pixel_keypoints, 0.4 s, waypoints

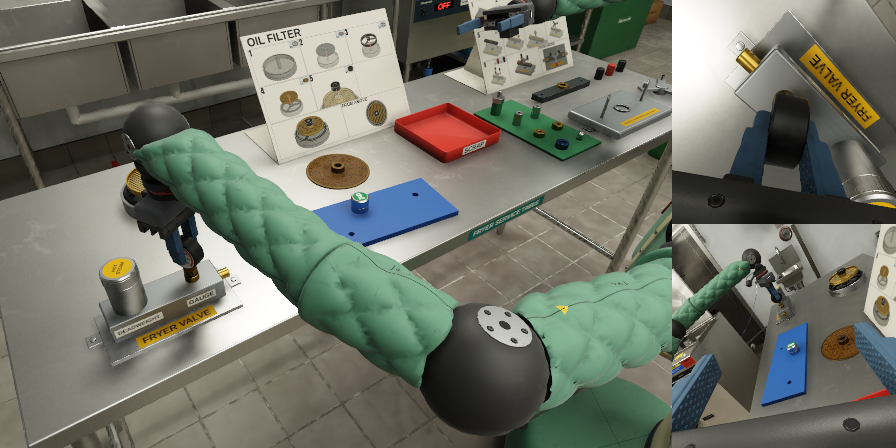R 336 -454 1163, -79 43 -43, -56 -24 79, 110. L -244 43 812, -1 78 63, -41 57 -71, 24. Base. Camera 657, 1 -78 -63

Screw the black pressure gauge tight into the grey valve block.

R676187500666204500622209500 L336446500331561483369515516 B500500500
